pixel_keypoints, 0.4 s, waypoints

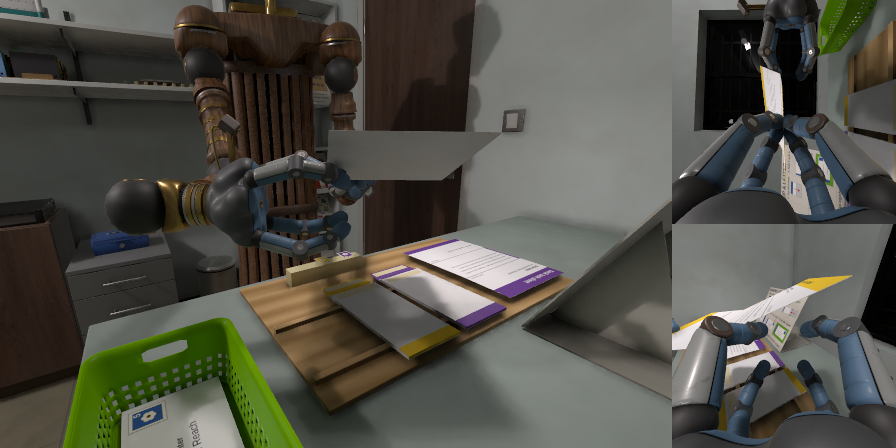R 1 -33 469, 100 -3 3, 4 87 -50, 70, tips 0 -45 179, 45 0 179, 0 45 179, -45 0 179. L 39 -95 673, 4 23 -97, -69 71 14, 0, tips 0 9 179, 11 -1 179, 0 -11 179, -10 -1 179. Base. Camera 330, -2 -96 -26

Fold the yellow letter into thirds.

R422430586496393584499464587t500500500i500500500m500500500r500500500 L513424500515435500520427501t500479486i473500482m500530479r528502480
